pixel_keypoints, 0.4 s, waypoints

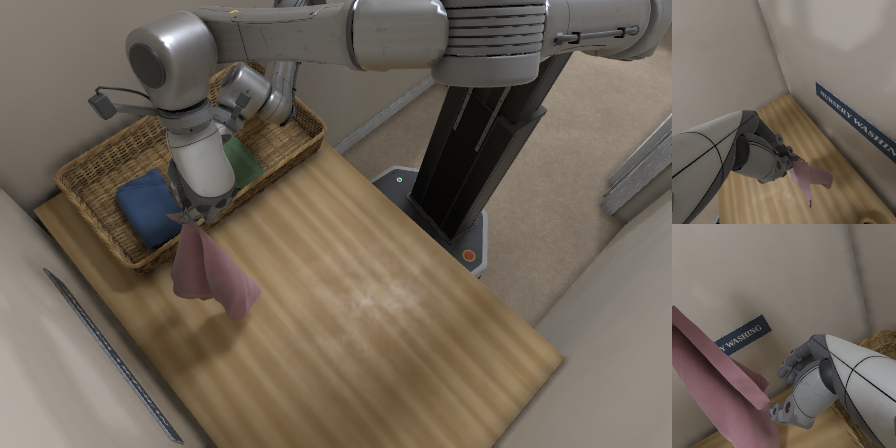R -248 -43 945, 15 99 2, -98 15 -14, 38, tips 14 24 134, 25 78 135, 6 78 135, -12 79 132. L -211 -23 731, -36 36 86, -58 -81 9, 0, tips 19 -54 132, 29 -58 137, 6 -48 132, -11 -51 132. Base. Camera 1089, 6 -46 -89

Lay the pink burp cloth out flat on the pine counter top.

R334391500373473501339490493t500500500i500500500m500501500r500500500 L365419500349464500359485500t502482492i492520491m500502499r500500500 B500500500
